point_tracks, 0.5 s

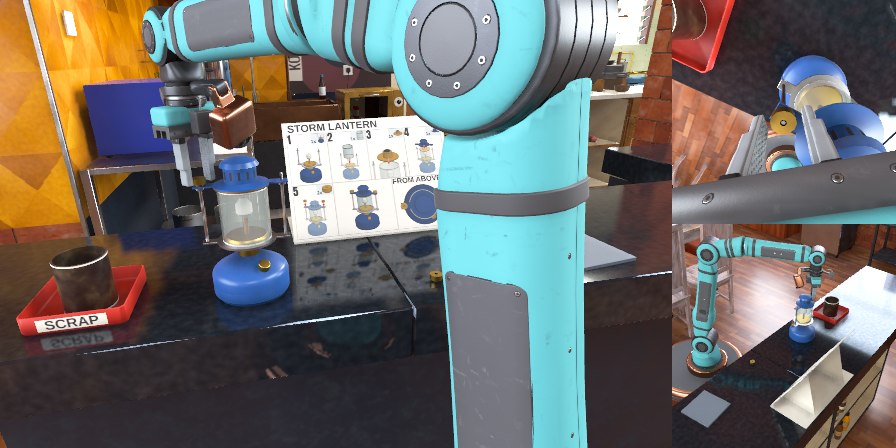R -240 -84 765, 4 93 36, 61 -31 73, 35. Camera 1224, -3 -93 -36
0: (186.3, 104.1, 0.722)
1: (183.5, 178.6, 0.745)
2: (210.2, 171.4, 0.786)

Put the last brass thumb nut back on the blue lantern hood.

0: (203.6, 49.0, 0.693)
1: (206.1, 128.6, 0.712)
2: (221.6, 123.3, 0.762)
